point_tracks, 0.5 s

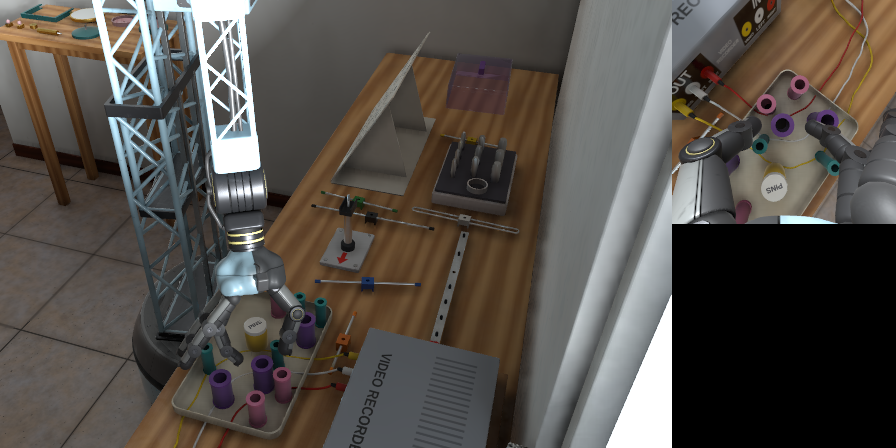R -129 211 1106, 10 98 17, -95 14 -26, 59, tips 0 -43 176, 30 125 157, 0 40 178, -30 125 157. Camera 937, 0 -79 -61
0: (250.2, 279.0, 1.086)
1: (281.7, 342.7, 1.117)
2: (235.7, 351.8, 1.096)
3: (0.000, -0.043, 0.176)
4: (0.030, 0.125, 0.157)
5: (0.000, 0.040, 0.178)
6: (-0.030, 0.125, 0.157)

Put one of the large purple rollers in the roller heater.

0: (251.4, 291.6, 1.102)
1: (274.2, 355.9, 1.129)
2: (245.6, 361.6, 1.115)
3: (0.000, -0.028, 0.175)
5: (0.000, 0.026, 0.178)
